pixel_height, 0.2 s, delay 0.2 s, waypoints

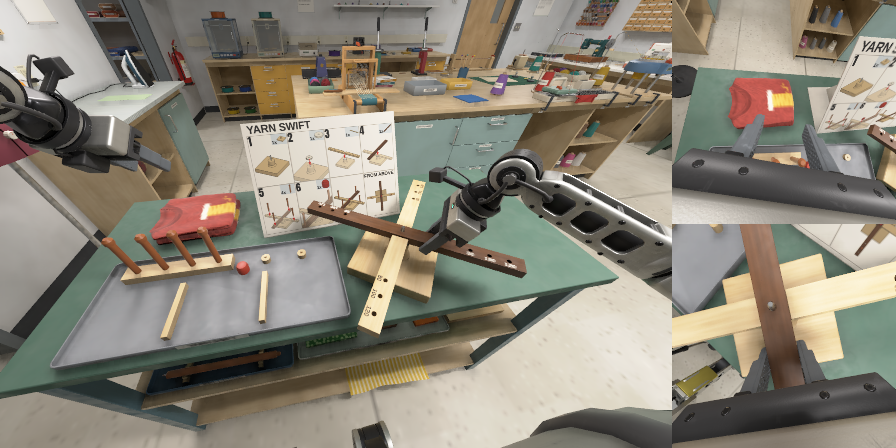R 204 369 341, -34 93 16, 42 0 91, 36. L -355 203 384, 1 76 65, 100 0 -2, 54. Base. Head -13 43. Camera 462, 0 68 73, 100 0 0

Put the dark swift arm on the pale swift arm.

R426242089500501499464 L145163260 B500500500 E500500
